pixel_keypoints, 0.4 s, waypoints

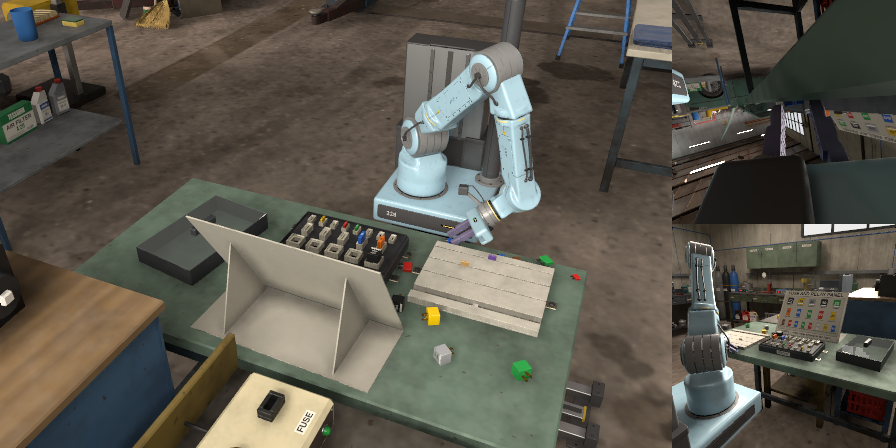R 303 26 1630, -82 51 27, 8 56 -82, 26. Base. Camera 941, -1 -83 -56

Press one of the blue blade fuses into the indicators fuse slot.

R656478500614510494616517507 B500501500
